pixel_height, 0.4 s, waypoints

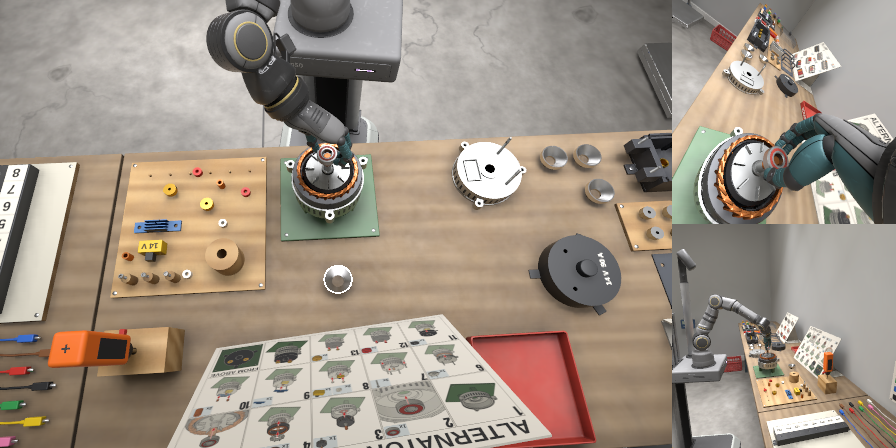R -8 507 314, 1 100 1, 89 0 -45, 28, tips 13 18 104, 19 58 106, 5 59 105. Base. Camera 674, 1 94 35, 100 -1 0

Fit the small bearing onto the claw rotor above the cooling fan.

R326155157501500500485t501517496i499490497m500492498 B500500500
